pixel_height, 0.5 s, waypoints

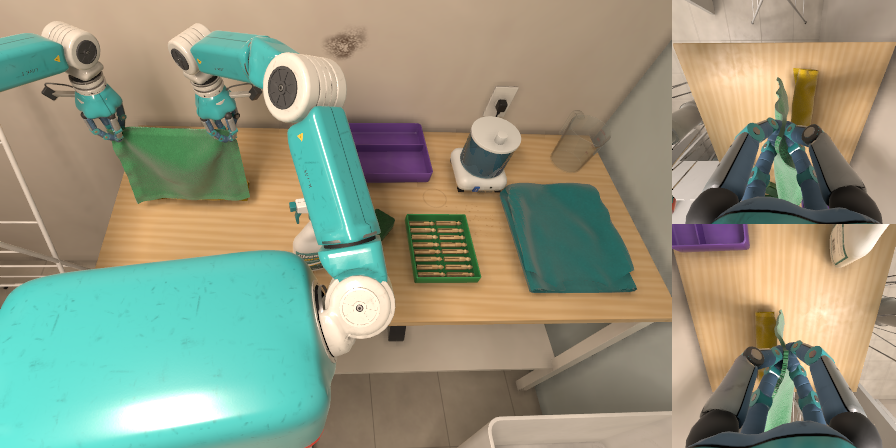R -193 698 698, 14 99 1, -67 10 -73, 0, tips 0 -5 123, 8 0 124, 0 8 125, -5 0 126. L -437 703 688, 0 100 0, -73 0 68, 0, tips 0 5 124, 7 0 123, 0 -9 126, -7 0 126. Base. Camera 992, 6 83 56, 100 -7 0

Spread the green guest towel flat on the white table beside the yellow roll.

R227133293500500500500t500527478i462500465m500461462r541500461 L114133289500500500499t500472477i465500466m500544460r541500460
